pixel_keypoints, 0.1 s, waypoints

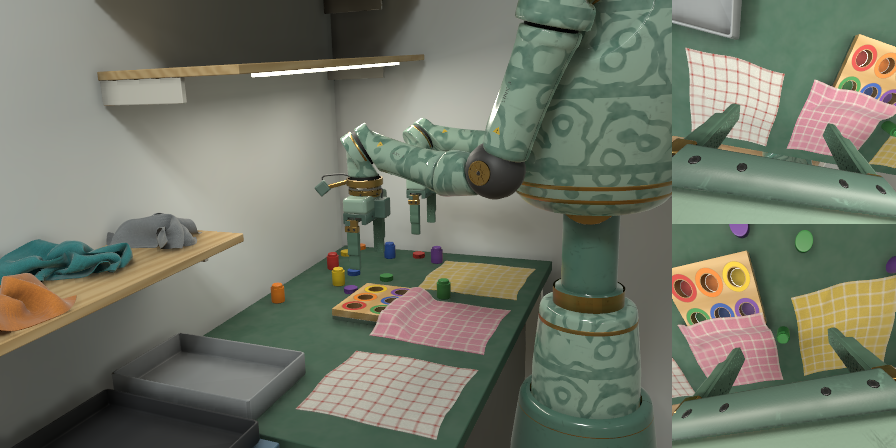R 214 -2 1627, 5 97 24, 43 -24 87, 110. L 62 59 1304, 5 97 24, 43 -24 87, 110. Base. Camera 579, -5 -97 -24

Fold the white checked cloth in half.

R585425500 L528454500 B500534500
